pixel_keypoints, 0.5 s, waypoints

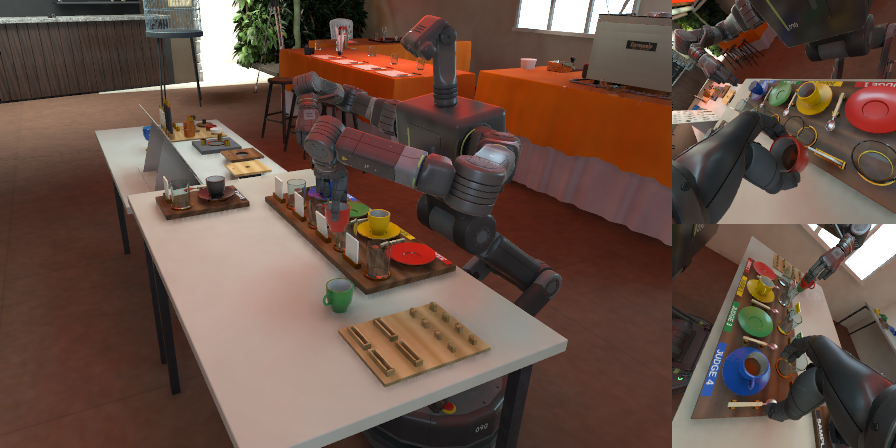R -67 -216 1643, -1 91 41, 10 41 -91, 74, tips 14 2 124, 24 91 125, 6 92 126, -10 41 66, -21 39 59. L 3 -32 1230, -2 91 40, -13 40 -91, 50, tips 15 -13 125, 24 -78 125, 6 -78 125, -10 -43 56, -22 -42 51. Base. Camera 622, 1 -91 -40

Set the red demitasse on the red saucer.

R477338500477390497479401502t500501500i500500500m500500500r500500500l500500500 L573423520564500527573489511t501488498i499506499m500506498r500500500l500500500 B500500500
